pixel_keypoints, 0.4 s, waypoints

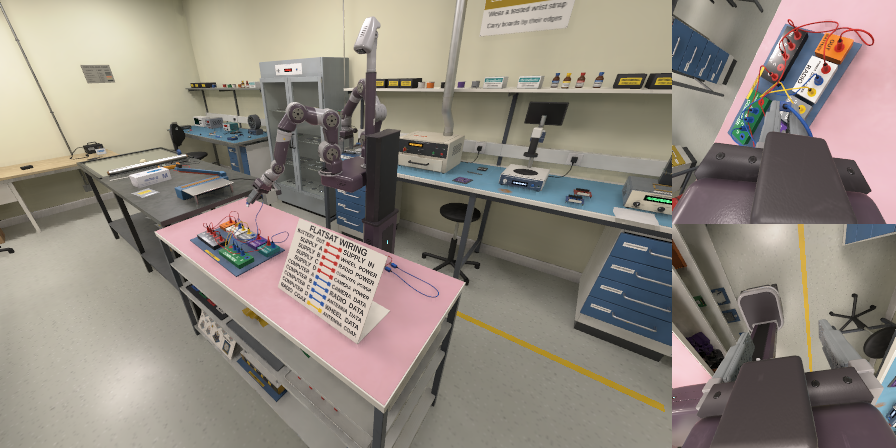R 75 -524 1948, 3 88 47, 64 -38 67, 94. L -438 -120 1437, -66 74 17, 29 4 96, 14. Base. Camera 773, -3 -88 -47

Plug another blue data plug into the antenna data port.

R509360500505389500515384500 L427445508414474494414475505 B500500500
